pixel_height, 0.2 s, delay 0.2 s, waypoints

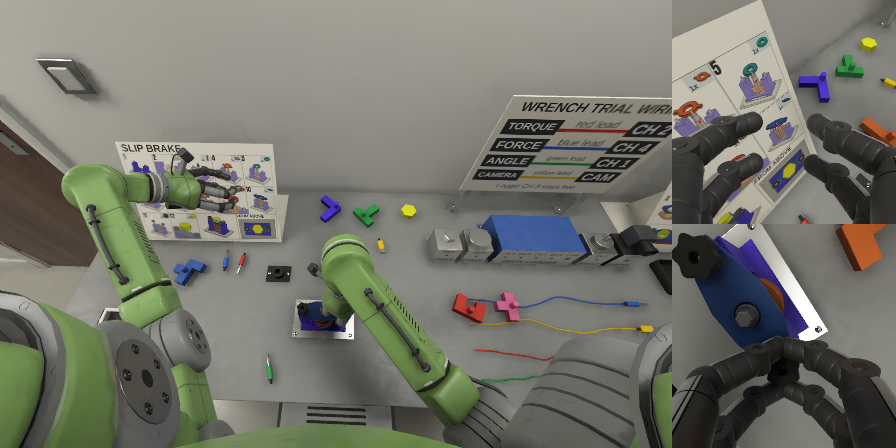R 17 656 189, 0 100 0, 57 0 82, 0, tips 19 -4 145, 18 4 145, -18 4 145, -18 -5 145. L -264 522 443, 56 64 53, 68 0 -73, 33, tips 19 24 146, 18 -24 147, -18 -24 147, -18 24 147. Base. Head 2 57. Camera 759, 0 84 55, 100 0 0

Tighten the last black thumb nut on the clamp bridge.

R342308105500505500518t499487502i500514502m500513502r500487502 L227188237500500500501t500501500i500500500m500501500r500499500 B500500500
